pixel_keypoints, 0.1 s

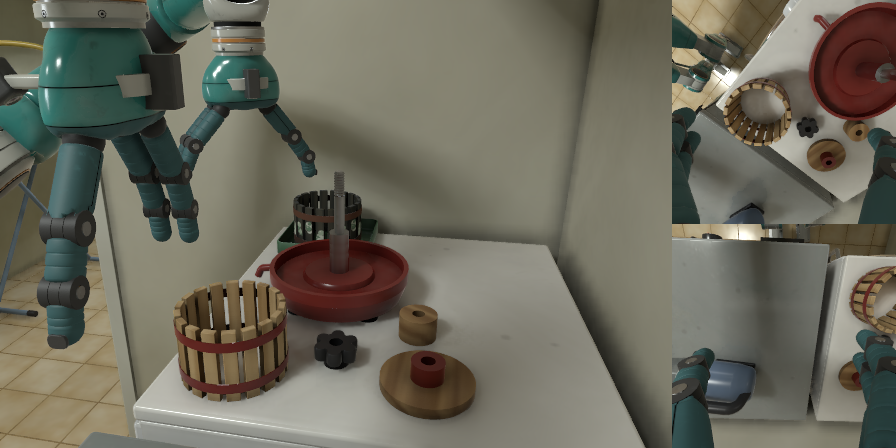R -137 25 346, 0 94 34, 11 -34 93, 126, tips 0 -75 146, 12 74 147, -12 74 147. L -109 -55 638, 0 94 34, 87 -17 46, 126, tips 0 85 139, 12 -84 140, -12 -84 140. Base. Camera 394, 0 -94 -34

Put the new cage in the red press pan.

R268279500 L389316443453459448334487444t500500500i500500500m500500500
